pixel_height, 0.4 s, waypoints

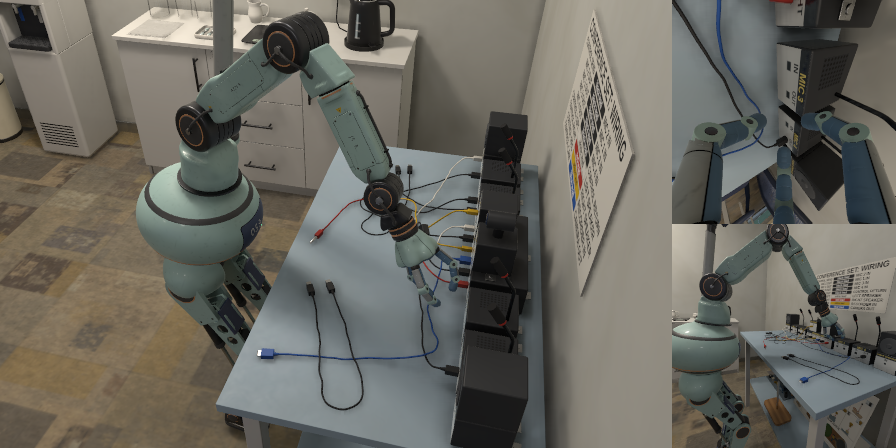R 219 906 899, 49 80 -36, 51 -59 -63, 46, tips 0 -31 146, 27 15 147, -27 16 147. Base. Camera 1027, 0 62 78, 100 0 0

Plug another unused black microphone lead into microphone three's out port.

R410311111494478546499t500500500i500500500m500500500 B500500500
